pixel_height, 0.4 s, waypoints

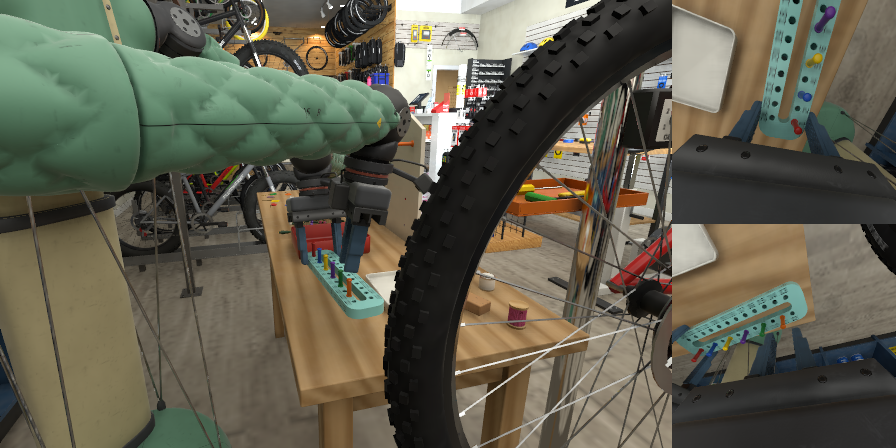R 18 207 510, -19 98 -3, 19 0 -98, 24. L -33 266 680, 9 97 -23, -93 0 -36, 59. Camera 362, 0 28 96, 100 1 0

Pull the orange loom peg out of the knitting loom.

R349278124500500500500 L320255096498500499490
